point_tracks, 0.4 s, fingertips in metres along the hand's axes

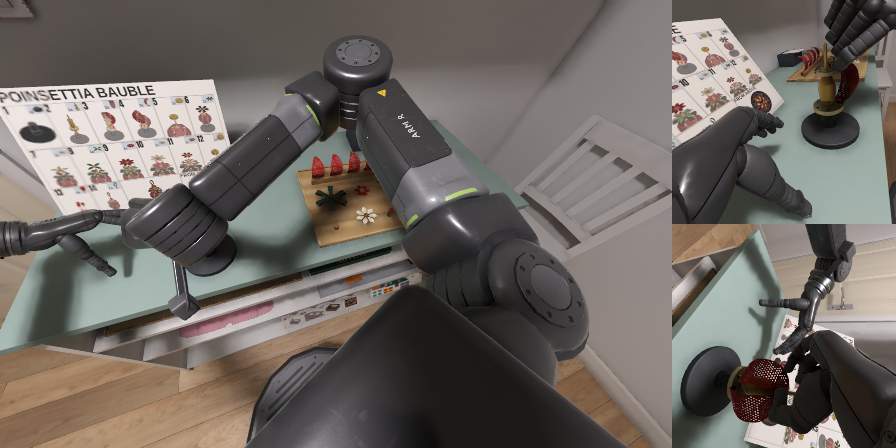R -299 12 428, -13 -5 99, -99 5 -13, 12, tips 17 27 106, 18 64 108, 6 44 68, -10 41 61, -21 40 55. L -444 50 484, 48 53 70, -48 82 -30, 96, tips 15 12 123, 21 -106 124, 4 -106 125, -13 -107 122, -28 -104 102. Base. Head -43 49. Camera 1309, 7 -60 -80
0: (130.1, 236.2, 0.309)
1: (187.5, 228.8, 0.430)
2: (169.4, 229.8, 0.425)
3 thumb: (0.017, 0.027, 0.106)
4 index: (0.018, 0.064, 0.108)
5 middle: (0.006, 0.044, 0.068)
6 ring: (-0.010, 0.041, 0.061)
7 little: (-0.021, 0.040, 0.055)
10: (54.6, 215.4, 0.400)
11: (108.8, 270.0, 0.467)
12: (149.3, 224.1, 0.501)
13 thumb: (0.015, 0.012, 0.123)
14 index: (0.021, -0.106, 0.124)
15 middle: (0.004, -0.106, 0.125)
16 ring: (-0.013, -0.107, 0.122)
17 little: (-0.028, -0.104, 0.102)
base: (0.000, 0.000, 0.000)
head: (-0.742, 0.855)

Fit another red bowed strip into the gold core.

0: (131.3, 237.3, 0.310)
1: (187.8, 228.8, 0.431)
2: (171.0, 229.6, 0.427)
3 thumb: (0.017, 0.028, 0.105)
4 index: (0.017, 0.062, 0.107)
7 little: (-0.020, 0.040, 0.055)
10: (54.6, 215.4, 0.400)
11: (108.8, 270.0, 0.467)
12: (149.3, 224.0, 0.501)
